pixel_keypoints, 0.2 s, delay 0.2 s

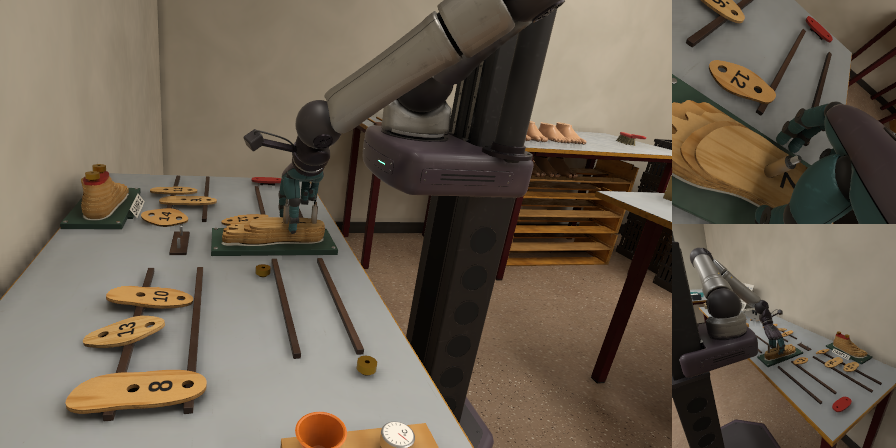R -91 -11 916, -12 93 35, -23 -37 90, 63, tips 15 8 124, 24 85 125, 6 86 125, -10 41 63, -22 40 57. Base. Camera 378, 10 -93 -35

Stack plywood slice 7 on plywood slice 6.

R460389494457491491451468497t500498500i500503500m500503500r500499503l501499503
